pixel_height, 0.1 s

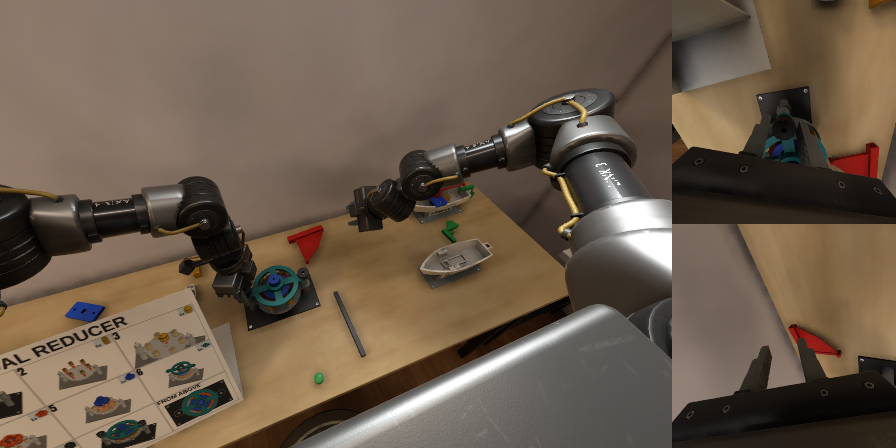R 46 557 528, -37 77 52, 12 60 -79, 37. L -224 600 312, 0 100 0, 4 0 100, 36. Base. Camera 711, 0 75 66, 100 0 0

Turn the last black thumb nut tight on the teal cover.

R351214154 L244289111500442500500 B500500500
